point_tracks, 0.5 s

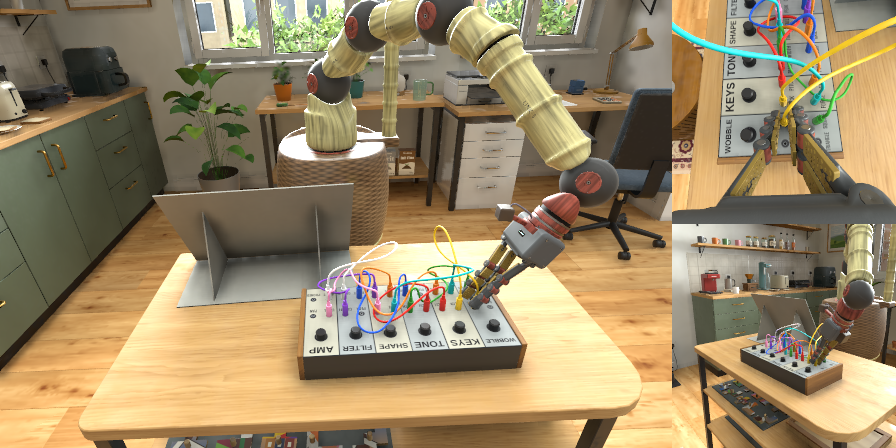R 274 141 742, -52 76 40, -2 -49 87, 10. Base. Camera 576, -4 -88 -48
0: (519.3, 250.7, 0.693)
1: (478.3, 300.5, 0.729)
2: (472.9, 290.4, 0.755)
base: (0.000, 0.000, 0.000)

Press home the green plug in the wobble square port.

0: (524.4, 249.0, 0.693)
1: (484.8, 301.8, 0.722)
2: (476.2, 286.4, 0.762)
